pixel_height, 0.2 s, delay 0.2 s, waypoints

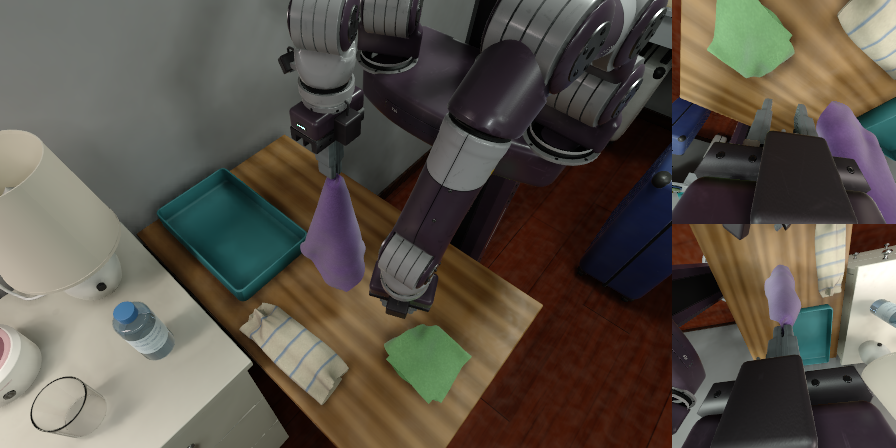R -17 439 438, 0 100 1, -68 1 -74, 2. L 98 648 315, 7 98 21, -95 0 31, 34. Base. Camera 790, -2 80 60, 100 2 0

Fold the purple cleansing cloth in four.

R329165352500500500499 L398300142 B500500500
